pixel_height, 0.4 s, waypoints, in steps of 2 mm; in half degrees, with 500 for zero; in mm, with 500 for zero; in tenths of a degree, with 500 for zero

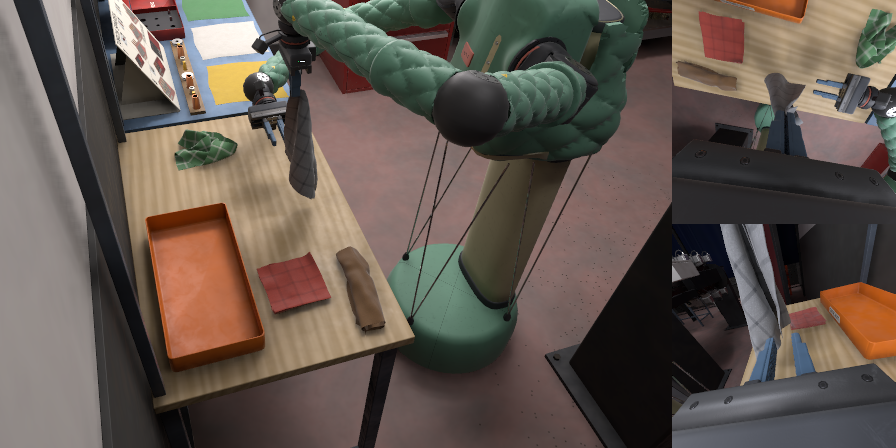R -102 991 1270, 35 17 -92, -93 0 -36, 22. L -56 768 1173, 1 100 0, -31 0 95, 2. Base. Camera 2011, 4 72 70, 100 -5 0

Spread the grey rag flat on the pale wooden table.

R281143510500497500500 L294089621500500500498 B500500500
